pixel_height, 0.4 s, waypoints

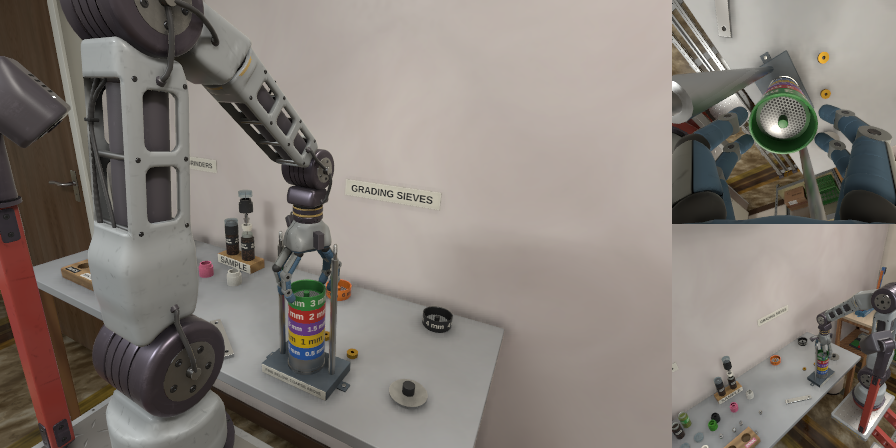R -49 383 718, 0 100 0, 84 0 54, 79, tips 19 -48 146, 18 47 147, -18 45 147, -18 -46 146. Base. Camera 599, 1 32 95, 100 -3 0

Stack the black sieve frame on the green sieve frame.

R314271235500489500503t500499500i500502500m500503500r500497500 B500500500
